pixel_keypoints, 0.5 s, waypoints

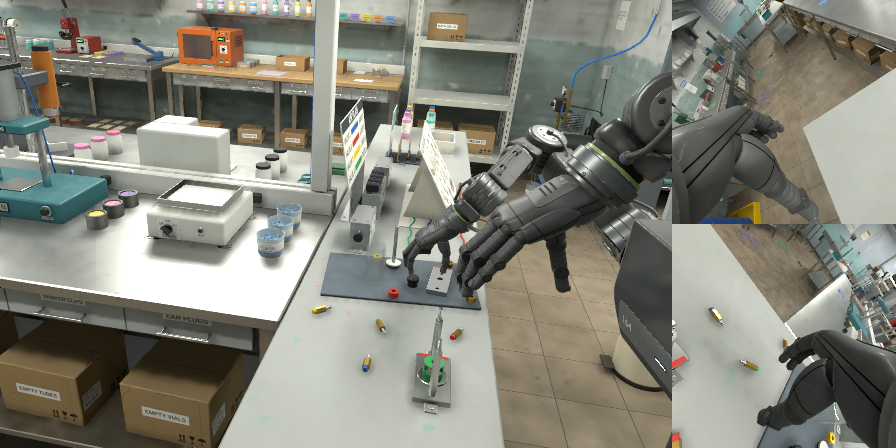R 198 96 1160, -3 87 50, -100 -4 0, 57, tips 12 5 105, 20 75 105, 5 74 106, -8 34 55, -18 33 50. L 178 57 537, -5 91 41, 100 5 -1, 81, tips 13 10 103, 18 -89 104, 3 -90 105, -11 -90 102, -24 -88 86. Base. Camera 719, 5 -91 -41

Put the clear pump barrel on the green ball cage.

R549448664562514650529512649t500500500i500500500m500500500r500500499l500500500 L698413501724587501625579501 B500500500
